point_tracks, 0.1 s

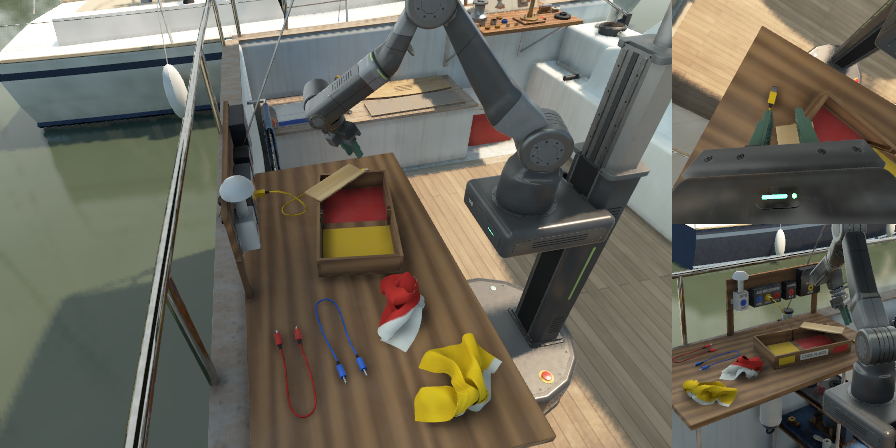R 55 -216 1241, 46 52 72, 67 34 -66, 32. Base. Camera 765, -5 -75 -66
0: (335.0, 123.8, 1.154)
1: (347.3, 149.4, 1.258)
2: (359.2, 153.2, 1.224)
base: (0.000, 0.000, 0.000)

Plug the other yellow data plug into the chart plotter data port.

0: (335.4, 125.1, 1.177)
1: (348.9, 148.4, 1.282)
2: (358.5, 154.6, 1.247)
